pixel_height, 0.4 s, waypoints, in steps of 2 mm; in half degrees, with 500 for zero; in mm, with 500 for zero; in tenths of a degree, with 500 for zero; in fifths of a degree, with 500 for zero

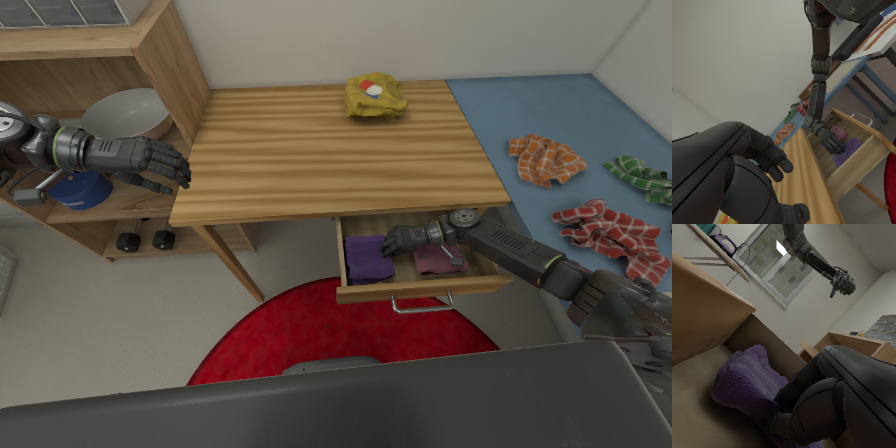R 137 627 305, -54 84 -4, -84 -54 -7, 2, tips 12 30 105, 16 45 106, 3 44 106, -11 38 102, -23 40 92. L -283 349 302, 42 90 13, -90 43 -4, 31, tips 13 -18 104, 18 -61 105, 3 -61 105, -11 -61 102, -23 -63 91. Base. Head -6 57. Camera 1331, 0 84 54, 100 0 0

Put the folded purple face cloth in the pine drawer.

R391253351500500499498t502518493i500487495m500495498l500500500 L174185491500500500499t500500500i500500500m500500500r500501500l500500500 B500500500 E500499
